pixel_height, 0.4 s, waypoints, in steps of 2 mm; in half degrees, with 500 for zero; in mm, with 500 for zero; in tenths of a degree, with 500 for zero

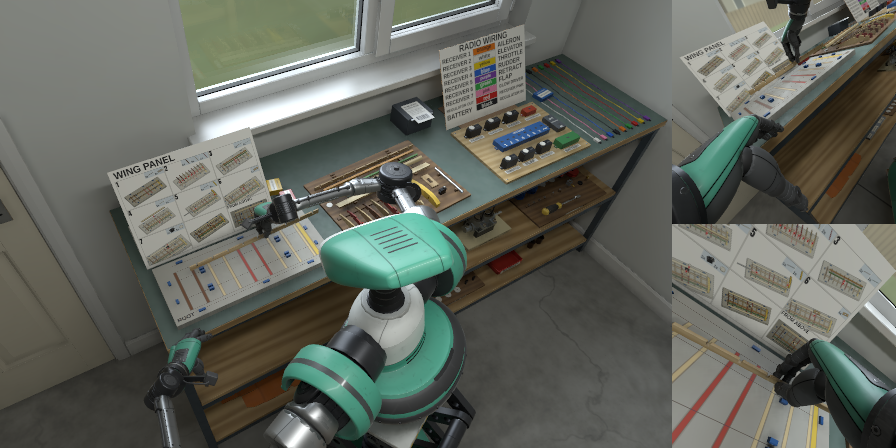R -168 1175 1000, -4 100 -1, -51 -1 86, 0, tips 15 39 124, 25 53 126, 6 54 125, -10 43 56, -22 42 51. L -285 1233 621, 23 93 28, 11 26 -96, 96, tips 15 12 123, 21 -106 124, 4 -106 125, -13 -107 122, -28 -104 102. Base. Camera 2106, 3 75 66, 100 -4 0

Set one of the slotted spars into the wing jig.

R247241463500501501500t501514495i498492497m499493497r500500500l501500500 L206358436500500500500 B500500500
